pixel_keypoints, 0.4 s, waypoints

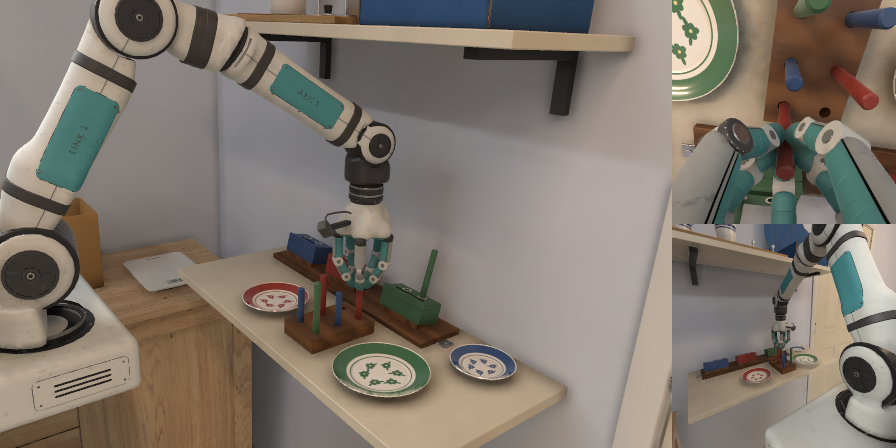R 45 100 1059, -4 95 32, 14 -31 94, 6, tips 0 -12 147, 13 -2 147, 6 10 147, -6 8 147, -10 -3 147. Base. Camera 534, 4 -95 -32

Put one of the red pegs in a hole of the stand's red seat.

R520441541518535544519530538t500510495i485502491m495490493r508491493l512504493 B500500500
